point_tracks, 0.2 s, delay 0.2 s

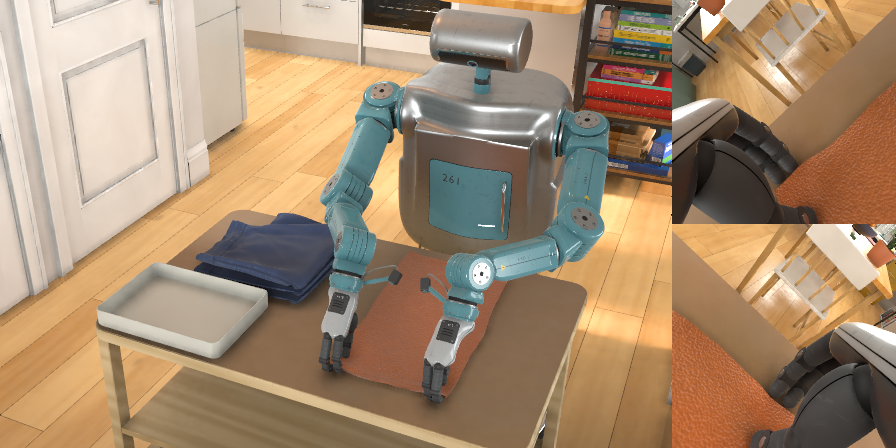R 9 261 1658, 1 88 48, -42 44 -79, 32, tips 15 21 124, 21 68 126, 4 69 125. L 187 301 1585, 1 87 49, 42 -44 79, 33, tips 14 -21 124, 21 -69 125, 4 -69 125. Base. Camera 1829, 0 -88 -47
0: (339.1, 307.2, 1.600)
1: (345.1, 351.1, 1.679)
2: (333.9, 366.5, 1.638)
3: (0.015, 0.021, 0.124)
4: (0.021, 0.068, 0.126)
5: (0.004, 0.069, 0.125)
10: (440.0, 333.5, 1.527)
11: (441.4, 377.9, 1.606)
12: (431.8, 395.0, 1.564)
13: (0.014, -0.021, 0.124)
14: (0.021, -0.069, 0.125)
15: (0.004, -0.069, 0.125)
base: (0.000, 0.000, 0.000)

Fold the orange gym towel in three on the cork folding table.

0: (338.5, 309.0, 1.602)
1: (342.8, 355.0, 1.675)
2: (334.9, 365.9, 1.646)
3: (0.016, 0.029, 0.125)
4: (0.021, 0.058, 0.126)
5: (0.004, 0.061, 0.125)
10: (440.0, 335.4, 1.528)
11: (440.1, 382.0, 1.601)
12: (433.1, 394.6, 1.570)
13: (0.015, -0.028, 0.124)
14: (0.021, -0.061, 0.125)
15: (0.004, -0.061, 0.125)
